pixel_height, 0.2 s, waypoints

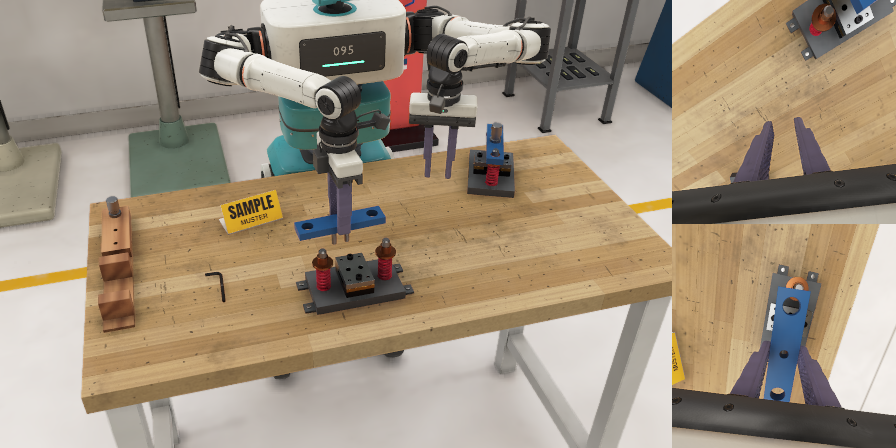R -4 800 1093, 0 100 0, 30 0 -95, 40. L 201 790 1252, 0 100 0, -99 0 14, 31. Base. Camera 976, -1 59 80, 100 1 0

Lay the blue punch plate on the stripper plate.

R351229153500505500494 L437169186 B500500500
